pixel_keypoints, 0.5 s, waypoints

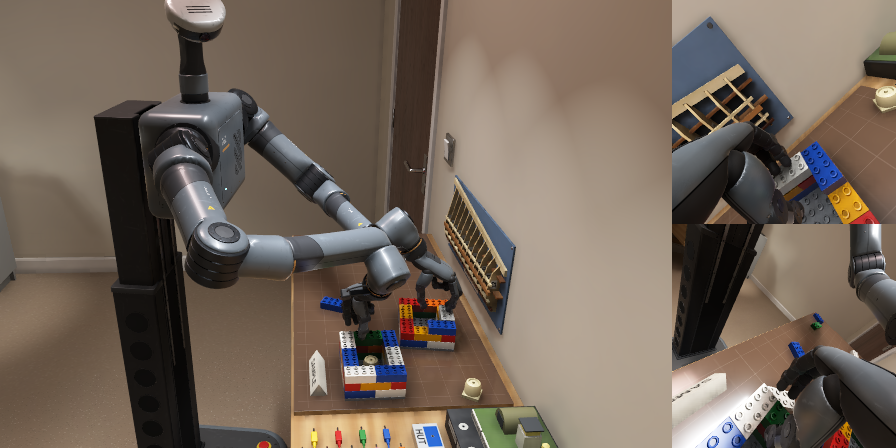R 47 230 1280, -3 92 40, -34 -38 86, 42, tips 16 18 123, 26 76 125, 6 76 124, -13 40 67. L 243 194 1374, -1 92 38, -100 -3 6, 42, tips 17 -17 124, 26 -76 125, 6 -76 124, -13 -41 66. Base. Camera 825, 2 -92 -40

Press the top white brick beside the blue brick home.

R522581501524661503515641498t500500500i500500500m500500500r500500500 L598568511581633511609634510t500500500i500500500m500500500r500500500 B500500500
